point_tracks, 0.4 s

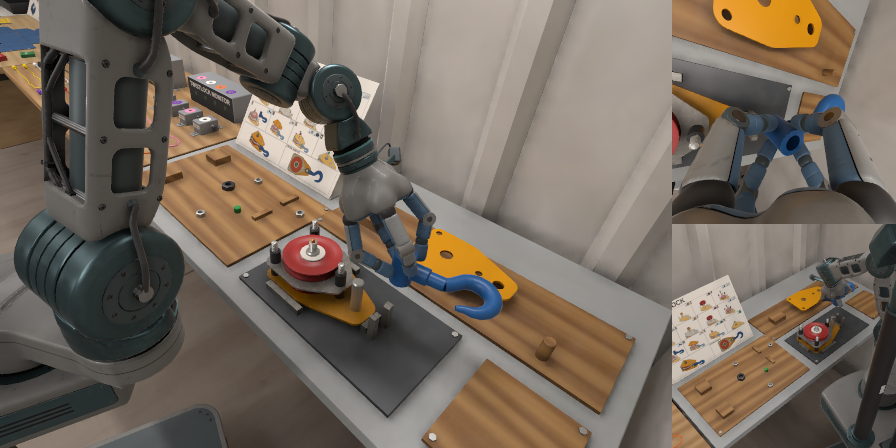R 101 54 596, 42 85 30, 17 25 -95, 31, tips 0 -24 156, 25 0 157, 0 26 158, -26 0 157. Base. Camera 540, 5 -80 -60
0: (370.1, 188.9, 0.560)
1: (396.0, 252.9, 0.620)
2: (407.2, 264.2, 0.571)
3: (0.000, -0.024, 0.156)
4: (0.025, 0.000, 0.157)
5: (0.000, 0.026, 0.158)
6: (-0.026, 0.000, 0.157)
base: (0.000, 0.000, 0.000)

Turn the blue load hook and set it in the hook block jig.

0: (332.8, 183.4, 0.592)
1: (360.5, 251.4, 0.631)
2: (360.1, 258.5, 0.596)
3: (0.000, 0.001, 0.143)
4: (-0.011, 0.000, 0.133)
5: (0.000, -0.013, 0.133)
6: (0.012, 0.000, 0.133)
